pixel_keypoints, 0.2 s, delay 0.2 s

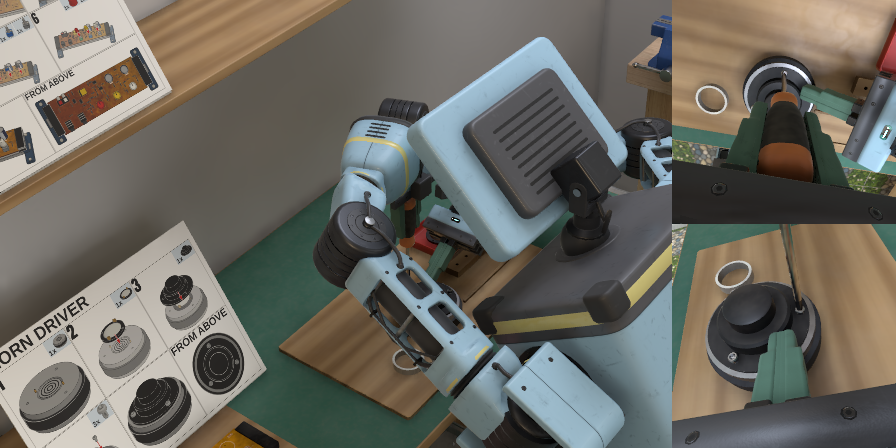R 171 93 2012, -50 85 -17, -77 -34 54, 0. L 121 2 1919, 6 80 59, 66 -48 58, 29. Base. Camera 1360, -7 -80 -60

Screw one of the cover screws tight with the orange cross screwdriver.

R625495501598583502589577502 L566417501574503493562503510 B500500500
